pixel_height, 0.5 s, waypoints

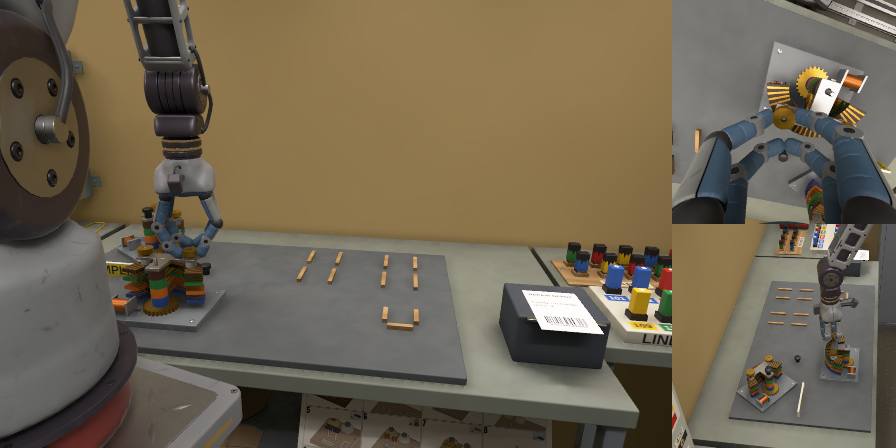R -242 272 725, 0 100 -1, -99 0 -16, 19, tips 18 -17 147, 18 18 146, -18 7 143, -18 -7 143. Base. Camera 388, 0 31 95, 100 -1 0

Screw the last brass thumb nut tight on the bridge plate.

R199246116500636498486t500507497i500489496m500501500r500499500 B500500500
